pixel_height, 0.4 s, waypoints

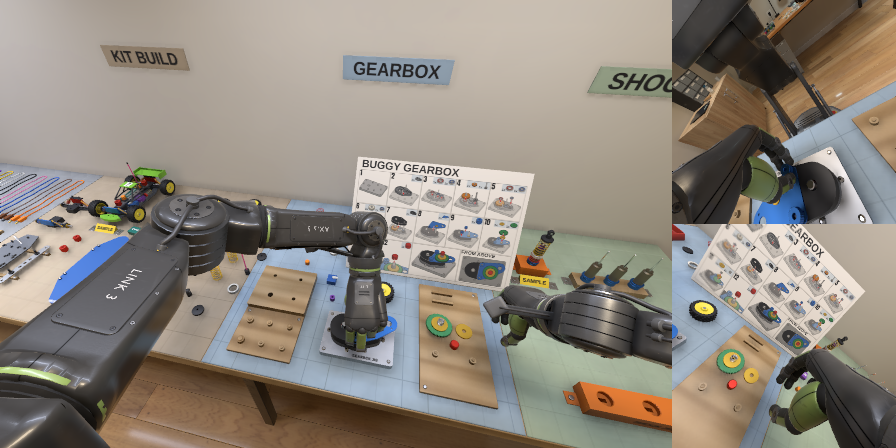R 317 511 291, 0 100 -1, 21 1 98, 30, tips 15 25 124, 24 69 126, 6 69 125, -10 40 66, -21 39 59. L 39 559 307, 2 100 0, 5 0 100, 8, tips 15 -36 124, 23 -58 125, 6 -59 124, -10 -42 56, -22 -41 51. Base. Camera 625, 0 65 76, 100 0 0

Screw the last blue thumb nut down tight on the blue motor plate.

R503328114500500500501t500500500i500500500m500500500r500500500l500500500 L354334063502608501492t500488496i499506498m501504499r500500500l500500500 B500500500
